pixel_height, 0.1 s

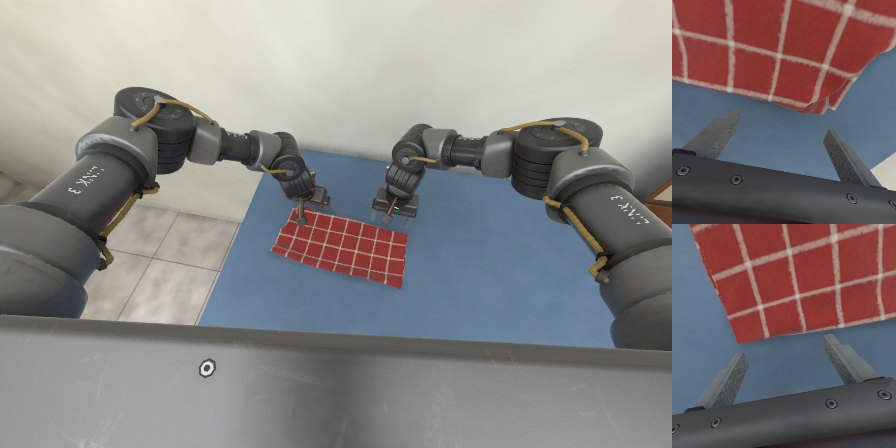R 162 702 415, 0 100 0, -97 0 25, 90. L -77 702 483, 8 94 34, -97 0 25, 100. Base. Head 3 60. Camera 754, 0 87 50, 100 0 0

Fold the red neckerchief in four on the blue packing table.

R388220051500500500500 L310201051499500501500 B500500500
